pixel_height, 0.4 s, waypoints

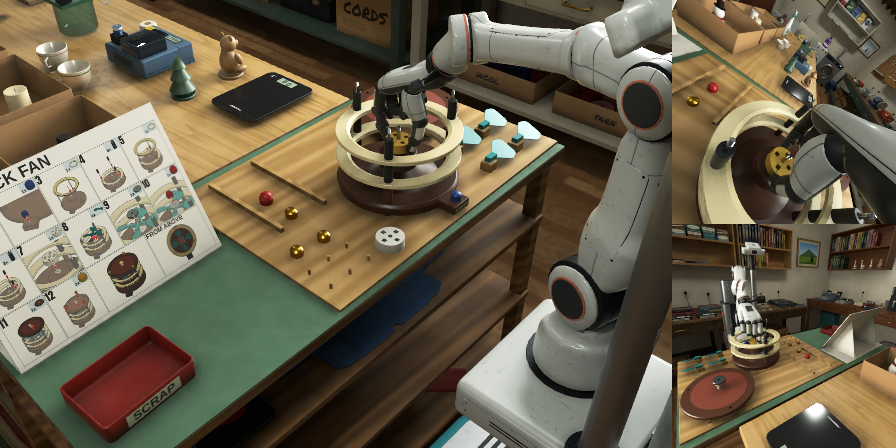R 105 768 1244, -2 100 3, -67 -3 75, 31, tips 21 31 176, 21 103 178, 9 64 89, -14 60 80, -31 59 72. Base. Camera 883, -2 62 78, 100 3 0

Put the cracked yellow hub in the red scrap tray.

R398131132500500500485t500509498i501489498m500500500r500501500l501500500 B500500500
